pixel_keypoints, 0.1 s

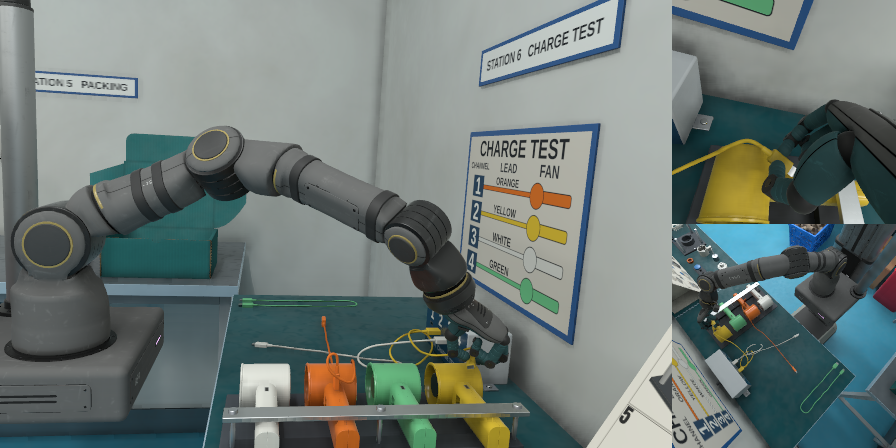R 184 191 704, -9 85 52, 94 25 -24, 2, tips 15 28 91, 16 47 91, 6 38 53. Base. Camera 356, 5 -99 -14

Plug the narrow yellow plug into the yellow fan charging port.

R645572511625676506638680507t501508496i501494497m500500501 B500500500
